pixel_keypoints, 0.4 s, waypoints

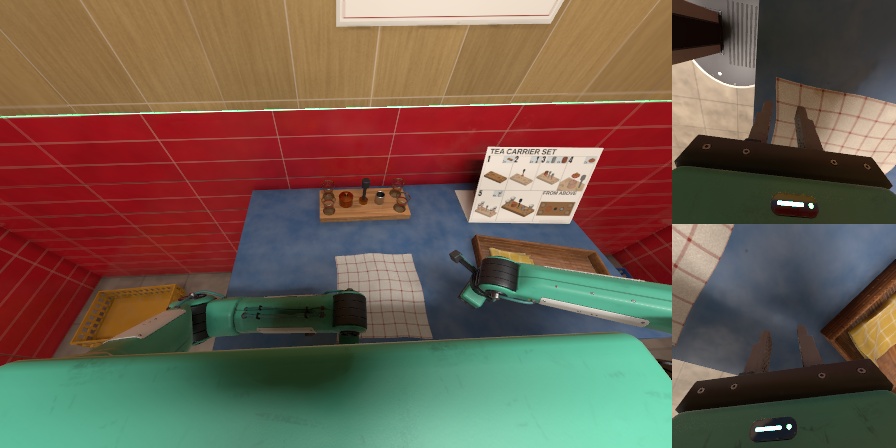R 401 208 686, 18 43 88, 66 -72 22, 34. L 30 309 636, 1 59 81, -3 -80 59, 30. Base. Camera 751, 0 -60 -80

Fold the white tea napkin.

R632614455612641446614614468 L511645500 B500500500
